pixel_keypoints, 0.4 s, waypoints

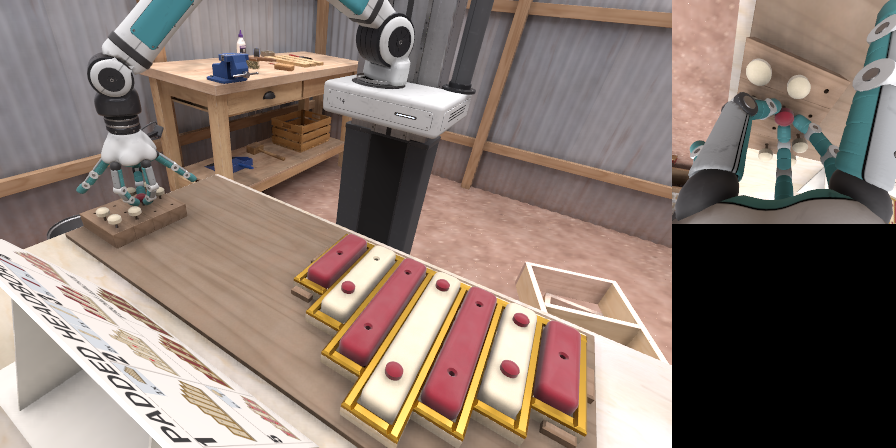R -436 -63 768, -9 84 54, 41 52 -75, 22, tips 0 -19 147, 113 -36 129, 12 16 147, -11 15 147, -111 -36 131. Base. Camera 474, 9 -84 -54

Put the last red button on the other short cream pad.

R293380500306453492305460509t500509495i492502507m495493496r505493496l508503507 B500500500
